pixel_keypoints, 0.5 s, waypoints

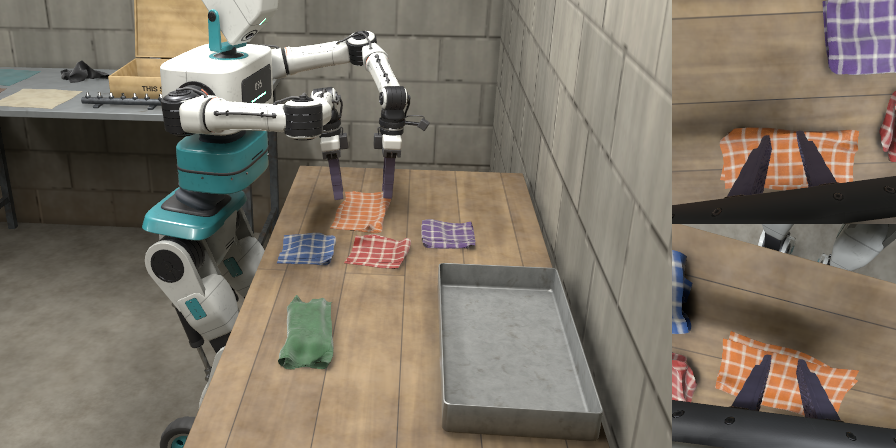R 7 -88 2183, 14 91 40, 0 -40 92, 40. L 140 -92 2191, -4 91 41, 0 41 -91, 40. Base. Camera 876, 0 -91 -41

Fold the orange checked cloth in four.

R494387505500455505502443505 L550389496547458496547445496 B500500500
